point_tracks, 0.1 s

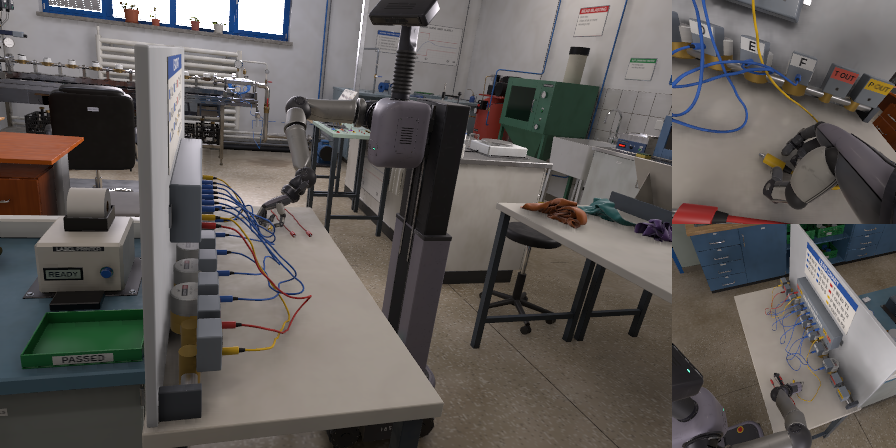R -203 12 1435, -6 97 -23, -99 -8 -8, 10, tips 14 23 90, 14 55 92, 6 37 62, -8 34 55. Base. Camera 1352, 10 -94 -32
0: (272.5, 189.7, 1.462)
1: (273.7, 227.4, 1.436)
2: (263.9, 226.6, 1.434)
3: (0.014, 0.023, 0.090)
4: (0.014, 0.055, 0.092)
5: (0.006, 0.037, 0.062)
6: (-0.008, 0.034, 0.055)
base: (0.000, 0.000, 0.000)

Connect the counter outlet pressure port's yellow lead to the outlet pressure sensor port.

0: (272.0, 191.9, 1.464)
1: (272.5, 229.5, 1.438)
2: (264.3, 228.8, 1.436)
3: (0.014, 0.026, 0.090)
4: (0.015, 0.050, 0.092)
5: (0.006, 0.037, 0.063)
6: (-0.008, 0.034, 0.056)
